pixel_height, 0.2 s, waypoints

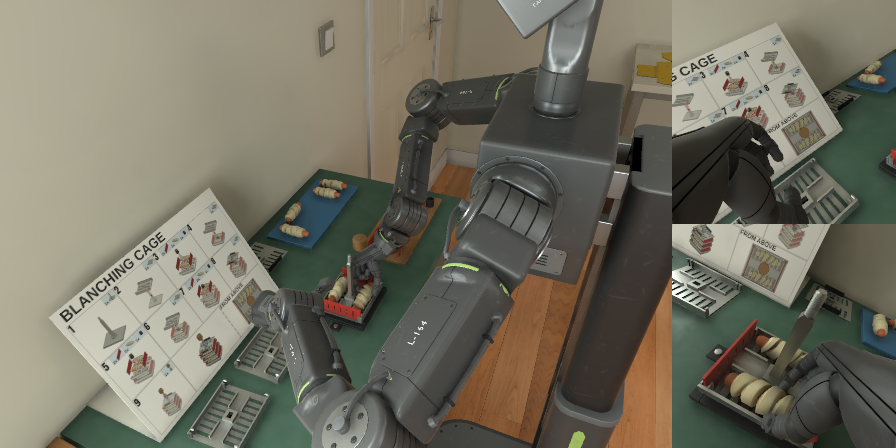R 27 813 850, 1 94 -35, -88 17 44, 15, tips 12 20 105, 12 58 106, 5 37 56, -9 35 50, -18 34 46. L -144 725 689, 9 93 35, 80 14 -58, 18, tips 14 -18 91, 14 -61 92, 5 -36 62, -8 -34 55, -18 -33 50. Base. Camera 855, -3 59 81, 100 5 0

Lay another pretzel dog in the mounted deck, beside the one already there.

R365288042500500500501t500499500i501500500m500500499r500500500l501500499 L280317130500500500501t500500500i500500500m500500499r500500499l500500500 B500500500
